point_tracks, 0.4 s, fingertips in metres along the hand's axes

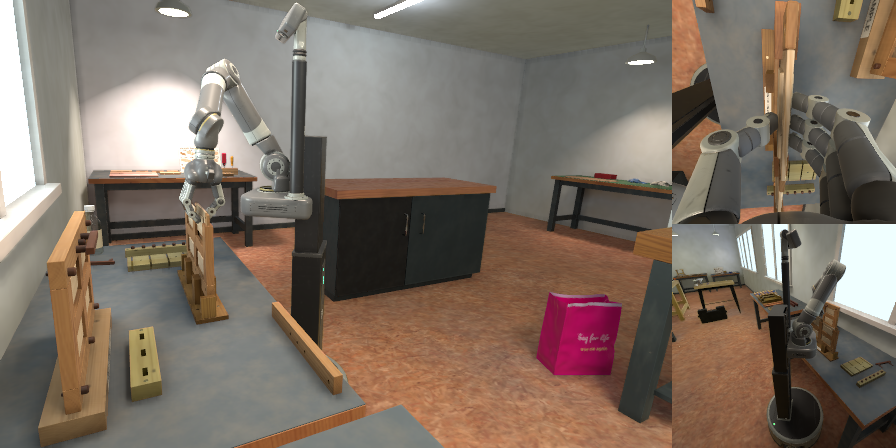R -425 -30 1238, -12 98 18, -88 -2 -47, 9, tips 0 -17 176, 30 15 178, 0 15 178, -30 15 178. Base. Camera 567, 5 -97 -22
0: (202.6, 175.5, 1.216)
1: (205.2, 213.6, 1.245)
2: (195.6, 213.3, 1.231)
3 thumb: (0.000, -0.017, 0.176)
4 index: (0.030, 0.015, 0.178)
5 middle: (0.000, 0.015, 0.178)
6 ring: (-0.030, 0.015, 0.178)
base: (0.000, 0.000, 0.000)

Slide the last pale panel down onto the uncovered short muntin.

0: (203.0, 183.8, 1.223)
1: (204.1, 221.4, 1.249)
2: (197.5, 221.3, 1.240)
3 thumb: (0.000, 0.002, 0.167)
4 index: (0.030, 0.004, 0.174)
5 middle: (0.000, 0.002, 0.172)
6 ring: (-0.030, 0.006, 0.174)
